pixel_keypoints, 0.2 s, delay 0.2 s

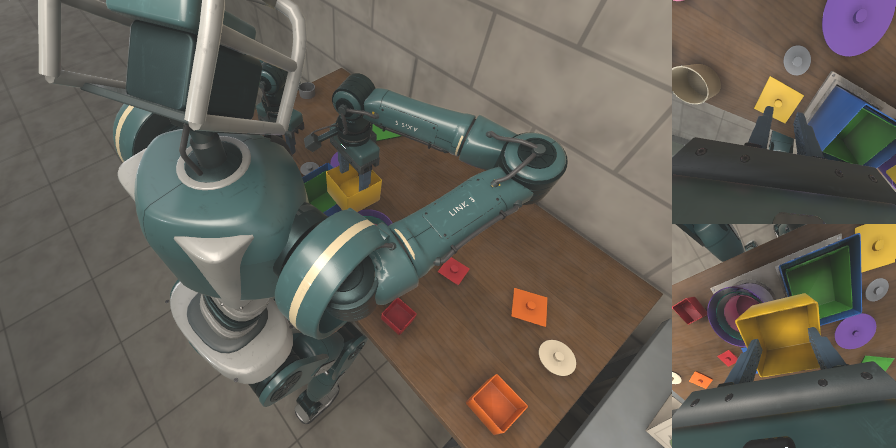R 39 -102 801, 4 57 82, -54 -68 49, 66. L -132 -203 954, 3 56 83, 79 49 -36, 30. Base. Camera 811, -2 -56 -83

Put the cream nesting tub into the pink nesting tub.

R483355553499432549475398546 L410312551427372549413363544 B500500500
